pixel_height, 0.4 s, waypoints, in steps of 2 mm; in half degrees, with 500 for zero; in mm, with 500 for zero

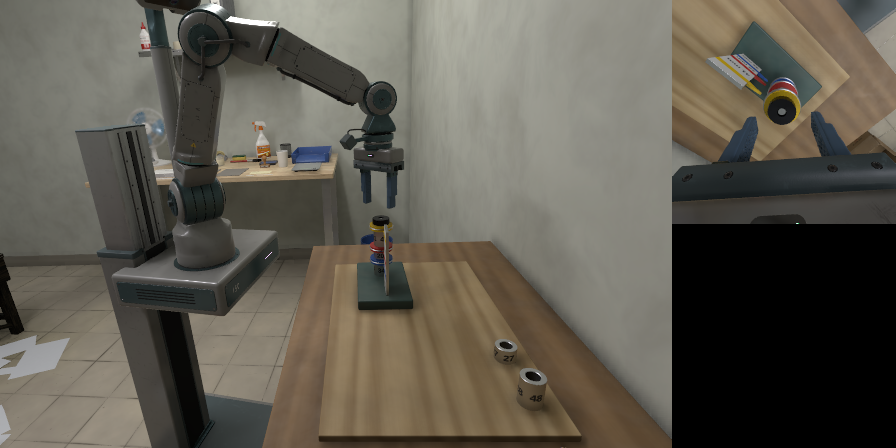R 88 244 853, 1 100 -1, -69 1 72, 61. Camera 1328, -2 33 94, 100 5 0

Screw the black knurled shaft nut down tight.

R355183562500500500509
